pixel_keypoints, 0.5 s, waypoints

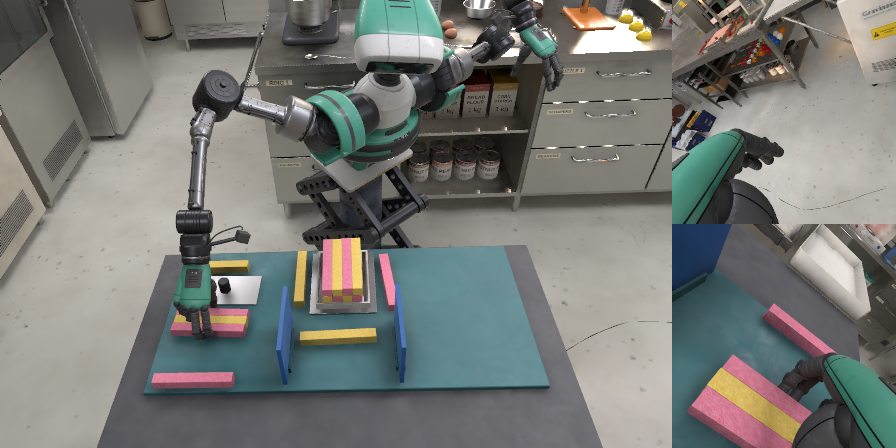R -275 210 1141, 5 74 67, -4 67 -74, 57, tips 15 10 125, 23 83 125, 6 82 125, -10 40 62, -21 40 56. L 540 -398 1439, 5 75 66, -66 -47 58, 96, tips 15 12 123, 21 -106 124, 4 -106 125, -13 -107 122, -28 -104 102. Base. Camera 933, -5 -75 -66

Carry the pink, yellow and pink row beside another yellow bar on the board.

R363569471378610468372643478t500510499i500494500m500492499r500500496l500501497 L703220500 B500500500
